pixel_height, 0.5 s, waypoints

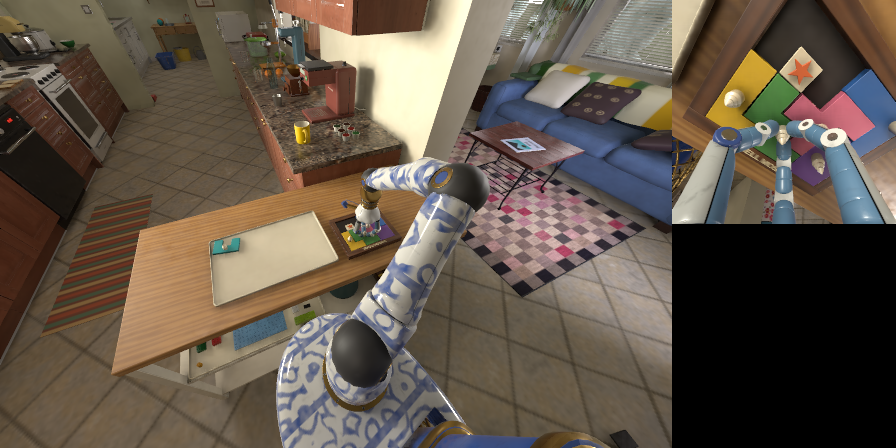R 113 674 573, -1 100 -1, 81 1 58, 12, tips 0 -15 146, 11 6 146, -13 7 146. Base. Camera 713, 0 74 68, 100 0 0

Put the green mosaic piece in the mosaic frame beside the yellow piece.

R364231040500500500512t500492500i508505500m493504500 B500500500
